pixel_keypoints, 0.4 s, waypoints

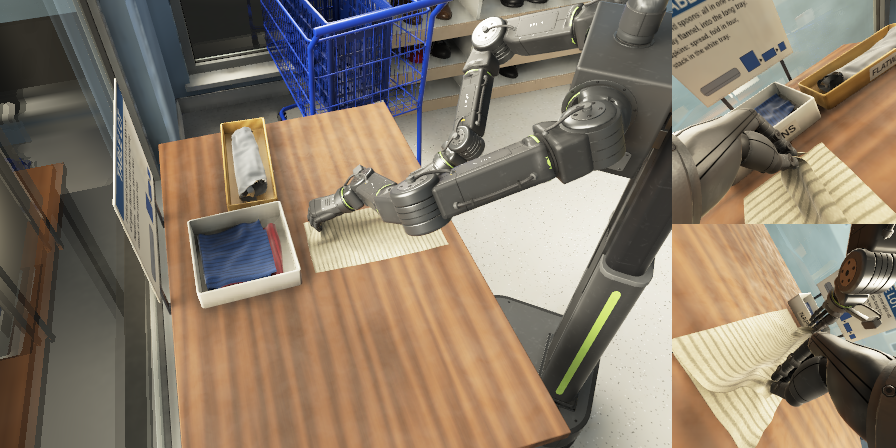R 214 -59 1449, -14 56 82, -88 31 -36, 0, tips 13 28 104, 18 39 104, 4 41 107, -11 38 102, -23 40 92. L -44 -13 1418, -13 47 87, 99 0 16, 0, tips 13 -29 106, 18 -39 104, 4 -41 106, -11 -38 102, -23 -40 92. Base. Camera 1906, -3 -67 -74

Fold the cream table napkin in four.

R589426520582465519574470518t503518493i497489495m500491495r500500500 L486458520485493518477493518t502473490i498510495m500507496r500500500l500499500 B500500500
